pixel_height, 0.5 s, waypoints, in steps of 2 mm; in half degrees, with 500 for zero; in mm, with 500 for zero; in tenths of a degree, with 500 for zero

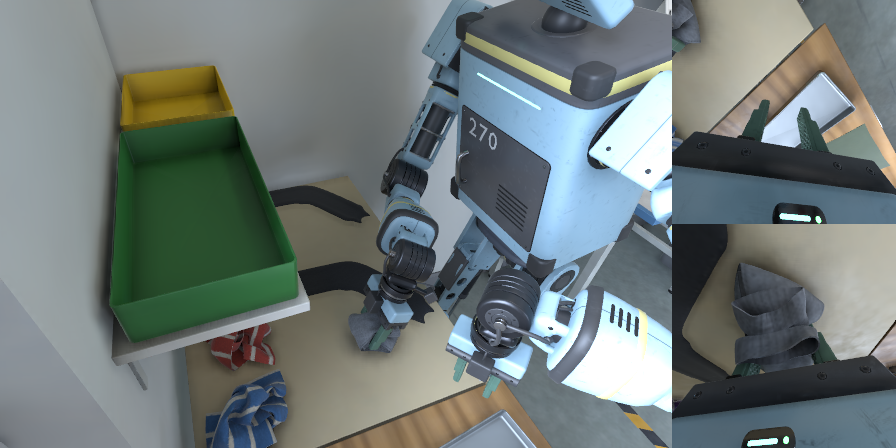R 82 747 516, -34 93 -14, 35 -1 -94, 54. L 241 641 347, 1 100 0, 83 -1 -55, 40. Base. Camera 1553, 1 65 76, 100 -1 0

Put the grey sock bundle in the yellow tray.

R366321420500500500499
